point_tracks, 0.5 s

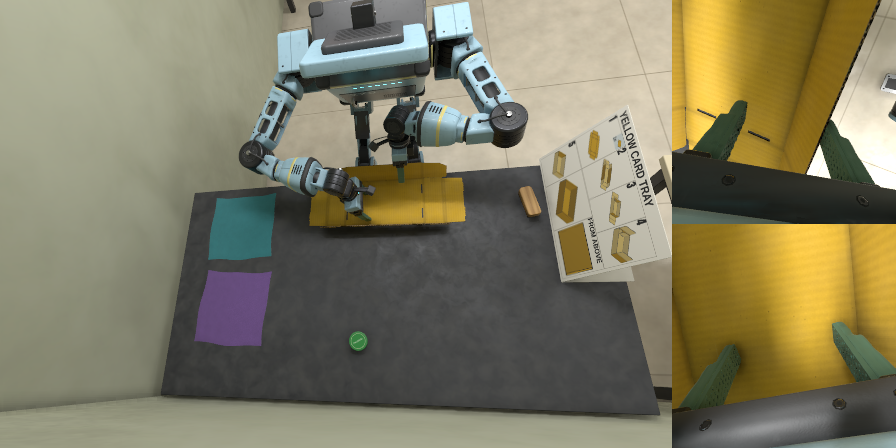R 109 -65 1336, 52 30 80, 2 93 -37, 91. L 226 -182 1308, 19 64 74, 11 -76 64, 71. Base. Camera 2036, -21 -35 -91
0: (349.0, 192.0, 1.241)
1: (364.9, 190.3, 1.357)
2: (366.6, 219.0, 1.316)
10: (398.1, 142.6, 1.219)
11: (400.4, 161.8, 1.336)
12: (400.4, 179.5, 1.279)
base: (0.000, 0.000, 0.000)

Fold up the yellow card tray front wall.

0: (349.9, 192.9, 1.253)
1: (365.2, 191.1, 1.370)
2: (367.3, 219.6, 1.329)
10: (397.9, 144.5, 1.211)
11: (400.1, 163.9, 1.328)
12: (400.3, 181.5, 1.270)
